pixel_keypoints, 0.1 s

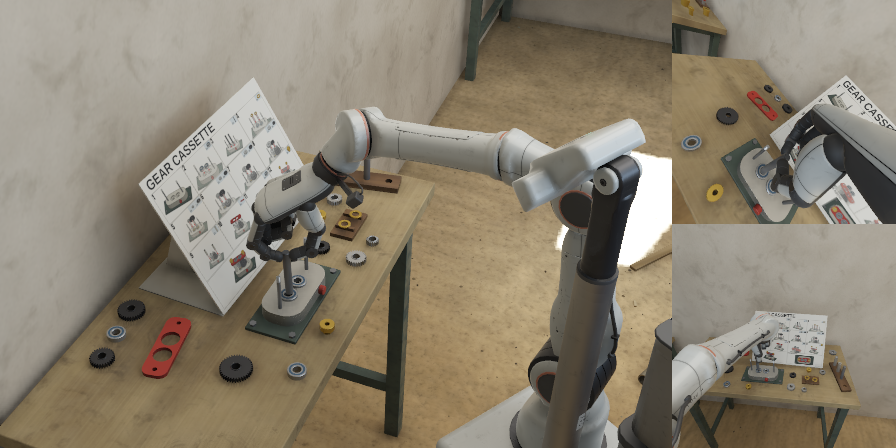R -93 65 1740, -1 79 62, -100 1 -3, 1, tips 25 50 154, 26 80 157, 9 64 89, -14 61 79, -31 59 72. Base. Camera 1246, -1 -79 -62

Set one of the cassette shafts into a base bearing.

R448474500454551500445552500t502510496i502490495m500500500r500500500l501500500 B500500500
